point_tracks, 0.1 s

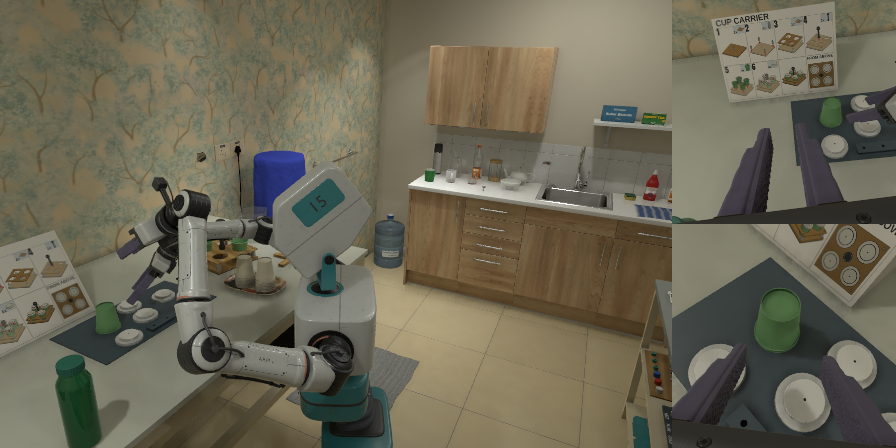R -636 219 1523, -64 75 14, -20 -34 92, 76. L -498 64 1158, -75 40 53, 44 -30 85, 24. Base. Camera 1920, 2 -94 -34
0: (156.2, 264.3, 1.506)
1: (130.8, 299.9, 1.478)
2: (136.5, 285.5, 1.567)
10: (155.3, 230.2, 1.094)
11: (135.0, 246.4, 1.177)
12: (120.2, 252.8, 1.139)
base: (0.000, 0.000, 0.000)

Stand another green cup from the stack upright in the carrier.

0: (147.1, 273.2, 1.501)
1: (121.6, 309.2, 1.472)
2: (127.3, 294.3, 1.560)
10: (155.3, 230.2, 1.094)
11: (134.9, 246.4, 1.177)
12: (120.2, 252.8, 1.139)
